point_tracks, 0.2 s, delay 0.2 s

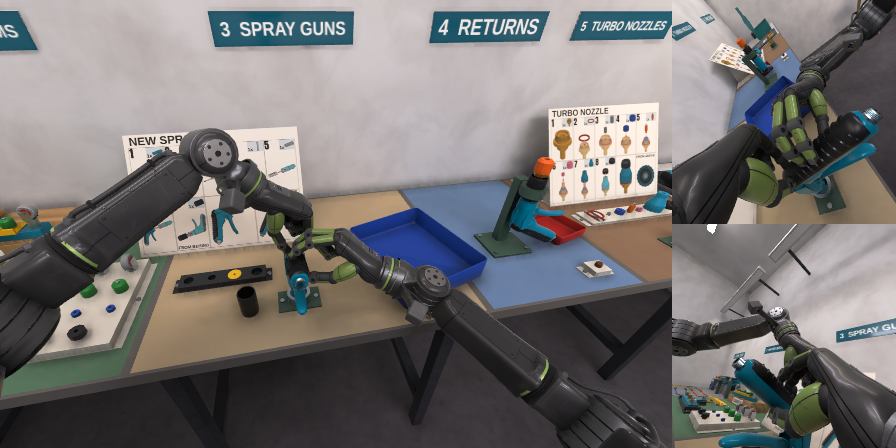R -61 69 509, -95 26 18, -29 -93 -21, 25, tips 15 26 124, 25 66 125, 6 66 125, -10 43 56, -22 42 51. L -79 43 552, -1 80 59, -94 20 -28, 2, tips 15 -34 124, 16 -59 125, 6 -44 74, -10 -40 66, -21 -39 60. Base. Head -11 35. Camera 1284, 0 -81 -58
0: (366.6, 245.8, 0.487)
1: (303.6, 274.5, 0.513)
2: (295.3, 250.8, 0.504)
3: (0.015, 0.026, 0.124)
4: (0.025, 0.066, 0.125)
5: (0.006, 0.066, 0.125)
6: (-0.010, 0.043, 0.056)
7: (-0.022, 0.042, 0.051)
10: (287.4, 190.3, 0.481)
11: (287.3, 247.2, 0.549)
12: (298.8, 244.6, 0.555)
13: (0.015, -0.034, 0.124)
14: (0.016, -0.059, 0.125)
15: (0.006, -0.044, 0.074)
16: (-0.010, -0.040, 0.066)
17: (-0.021, -0.039, 0.060)
base: (0.000, 0.000, 0.000)
head: (-0.199, 0.620)

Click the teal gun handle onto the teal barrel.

0: (366.4, 246.5, 0.488)
1: (302.0, 271.5, 0.512)
2: (296.3, 255.4, 0.505)
3: (0.019, 0.061, 0.110)
4: (0.022, 0.048, 0.119)
5: (0.006, 0.049, 0.118)
10: (287.1, 196.6, 0.489)
11: (287.2, 251.9, 0.558)
12: (297.5, 249.5, 0.563)
13: (0.012, -0.036, 0.124)
14: (0.015, -0.058, 0.125)
15: (0.006, -0.043, 0.074)
17: (-0.022, -0.039, 0.060)
